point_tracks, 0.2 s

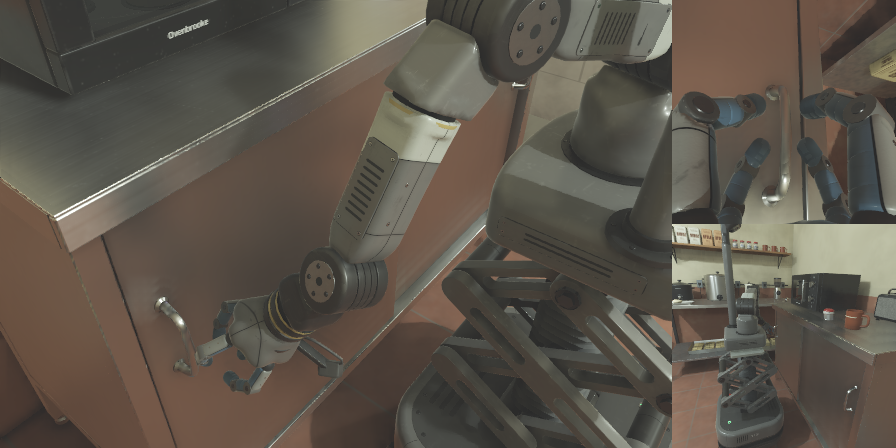R -135 161 713, -62 47 62, -71 -1 -70, 37, tips 0 -26 121, 24 0 121, 0 24 121, -24 0 121. Camera 1213, -1 -77 -64
0: (280.0, 318.6, 0.638)
1: (243.6, 351.8, 0.733)
2: (204.1, 358.7, 0.693)
3: (0.000, -0.026, 0.121)
4: (0.024, 0.000, 0.121)
5: (0.000, 0.024, 0.121)
6: (-0.024, 0.000, 0.121)

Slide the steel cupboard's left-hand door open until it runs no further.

0: (255.5, 316.5, 0.647)
1: (226.1, 349.0, 0.746)
2: (178.0, 357.0, 0.698)
3: (0.000, -0.030, 0.123)
4: (0.031, 0.000, 0.123)
5: (0.000, 0.031, 0.123)
6: (-0.031, 0.000, 0.123)
